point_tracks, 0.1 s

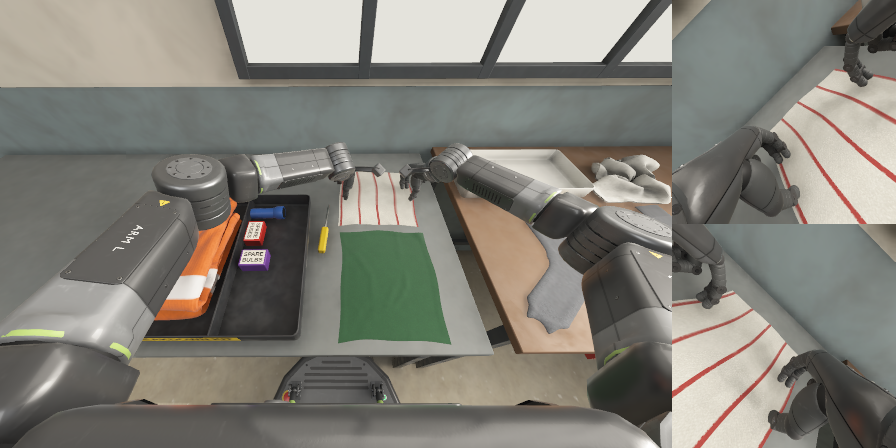R 241 -109 751, 0 60 80, -17 -79 59, 40, tips 15 19 124, 24 74 125, 6 75 125, -10 40 67, -21 39 60. L 37 -112 750, 0 60 80, -17 79 -59, 40, tips 15 -20 124, 24 -74 125, 6 -74 125, -10 -40 66, -22 -39 60. Base. Head 0 50. Camera 562, 0 -60 -80
0: (417.8, 161.0, 0.655)
1: (410.3, 196.9, 0.733)
2: (403.8, 184.1, 0.769)
3: (0.015, 0.019, 0.124)
4: (0.024, 0.074, 0.125)
5: (0.006, 0.075, 0.125)
6: (-0.010, 0.040, 0.067)
7: (-0.021, 0.039, 0.060)
10: (347.5, 160.1, 0.654)
11: (344.7, 196.0, 0.733)
12: (347.3, 183.5, 0.768)
13: (0.015, -0.020, 0.124)
14: (0.024, -0.074, 0.125)
15: (0.006, -0.074, 0.125)
16: (-0.010, -0.040, 0.066)
17: (-0.022, -0.039, 0.060)
base: (0.000, 0.000, 0.000)
head: (0.002, 0.874)

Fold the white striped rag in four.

0: (417.4, 162.2, 0.657)
1: (410.0, 197.8, 0.736)
2: (403.6, 185.1, 0.771)
3: (0.015, 0.019, 0.125)
5: (0.006, 0.074, 0.125)
7: (-0.022, 0.039, 0.060)
10: (347.4, 161.5, 0.657)
11: (344.7, 197.1, 0.735)
12: (347.2, 184.5, 0.771)
17: (-0.021, -0.039, 0.059)
